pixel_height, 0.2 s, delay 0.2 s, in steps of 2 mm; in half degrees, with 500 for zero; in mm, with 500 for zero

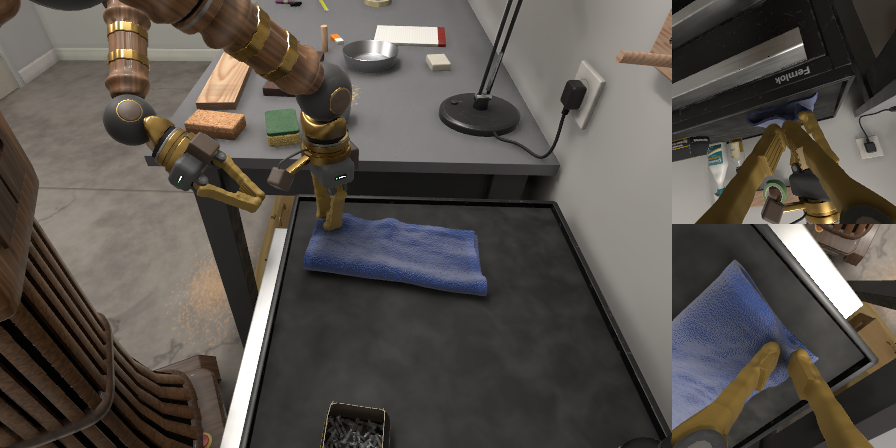R -20 446 501, 0 100 -1, -45 1 89, 12. L -137 417 508, 80 57 -19, 23 0 97, 0. Camera 1353, -1 68 73, 100 2 0

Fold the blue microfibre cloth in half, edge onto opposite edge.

R328216452501500500493 L253199468
